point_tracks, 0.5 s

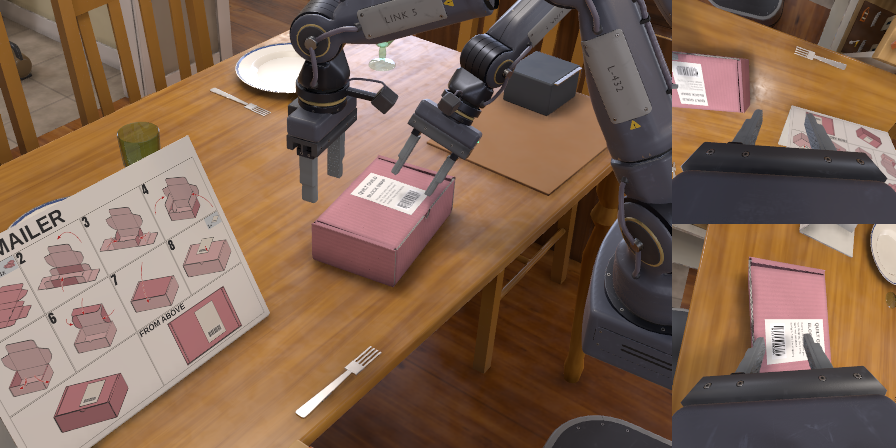R 130 -77 1497, -50 82 29, -82 -55 13, 55. L -18 -60 1243, -1 81 59, -47 51 -72, 61. Base. Camera 941, 0 -80 -59
0: (452.2, 115.4, 1.462)
1: (432.4, 189.2, 1.492)
2: (394.7, 164.7, 1.502)
10: (321.7, 102.0, 1.173)
11: (307.2, 193.7, 1.214)
12: (335.6, 165.7, 1.272)
base: (0.000, 0.000, 0.000)

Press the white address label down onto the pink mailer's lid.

0: (399.1, 115.1, 1.474)
1: (413.2, 191.1, 1.497)
2: (365.1, 178.0, 1.534)
10: (321.1, 102.8, 1.173)
11: (306.6, 194.5, 1.214)
12: (335.0, 166.4, 1.272)
